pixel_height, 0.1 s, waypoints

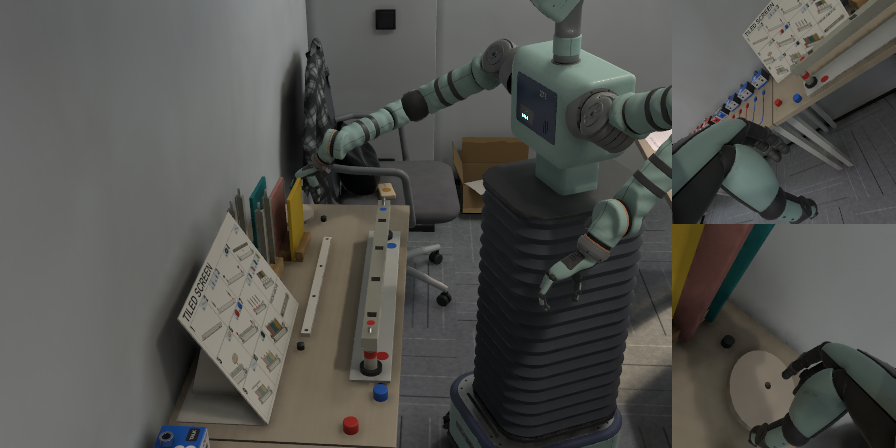R -134 1070 2053, 0 100 0, -93 0 38, 40, tips 13 3 104, 13 75 105, 5 37 62. L 412 942 1319, 0 100 0, 96 0 29, 55, tips 13 -6 105, 18 -73 106, 3 -73 105. Base. Camera 1146, -2 49 87, 100 4 0

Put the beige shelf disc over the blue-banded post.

R305197078501500500499t500501501i500500500m500500500 L559300203501500500501t500500500i500500500m500500500 B494466523
